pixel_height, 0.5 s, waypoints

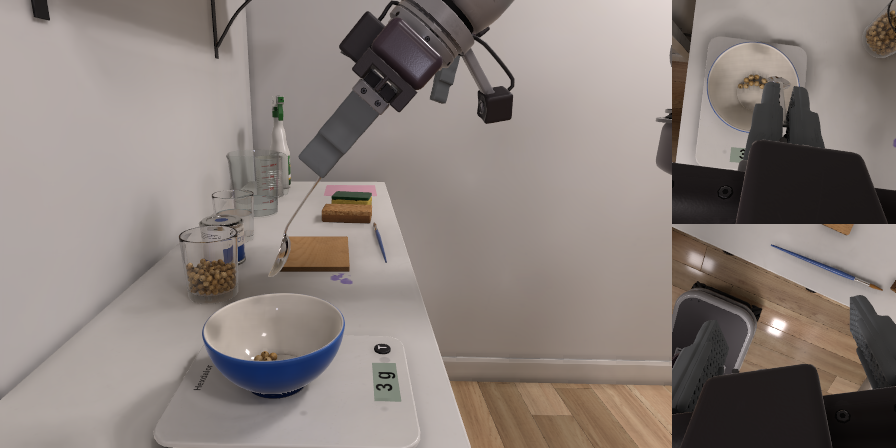R 134 7 787, -22 97 -13, -53 -1 85, 94. L -14 56 405, -65 76 7, 10 -1 100, 8. Camera 285, 0 28 96, 100 0 0

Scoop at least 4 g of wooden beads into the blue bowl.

R416093278500500500500 L282141228501522508492
